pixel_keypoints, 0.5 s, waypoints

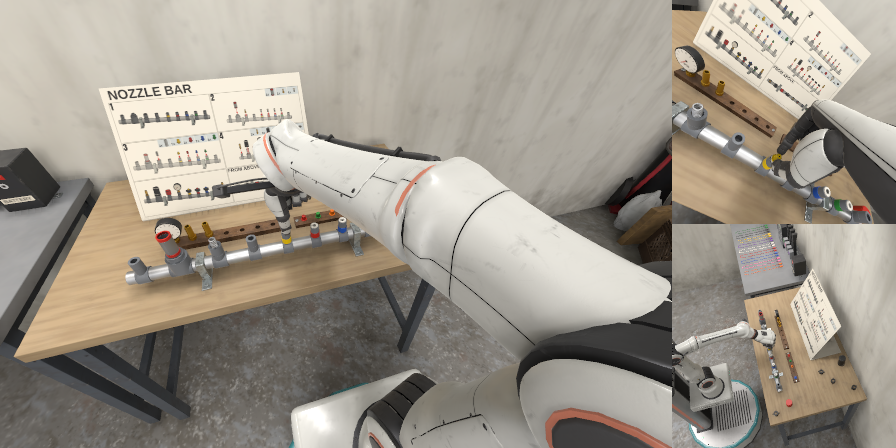R -126 -3 680, 0 72 70, -26 -67 69, 4, tips 21 47 176, 23 80 178, 9 64 89, -14 60 80, -31 59 72. Base. Camera 597, 0 -72 -70

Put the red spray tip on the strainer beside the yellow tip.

R441416474450489464447471490t500485500i498520500m499498513r500497512l501498506 B500500500
